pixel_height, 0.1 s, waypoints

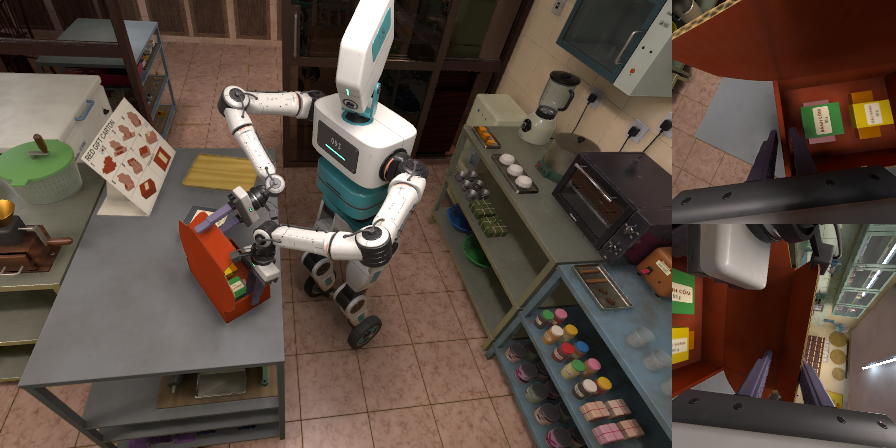R -312 837 742, -74 26 -62, -20 -97 -17, 45. L -168 1016 651, -20 97 -17, -64 0 77, 23. Base. Camera 1073, 7 71 70, 100 -9 0

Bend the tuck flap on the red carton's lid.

R202234234501500499505 L251296058500500500514 B500500500
